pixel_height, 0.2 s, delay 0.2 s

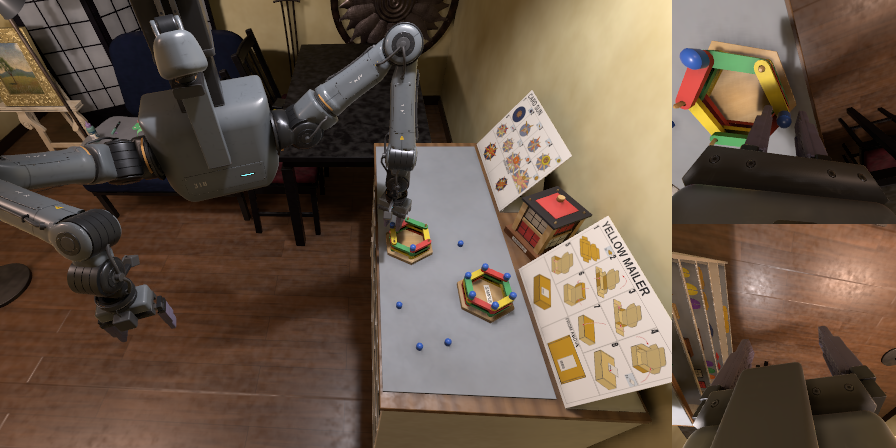R -449 733 360, 0 100 0, -96 0 -28, 94. L 156 932 820, 0 100 0, -84 0 54, 34. Base. Camera 1011, -3 75 66, 100 4 0

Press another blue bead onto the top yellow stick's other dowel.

R147326278 L397217113500500500500 B500500500
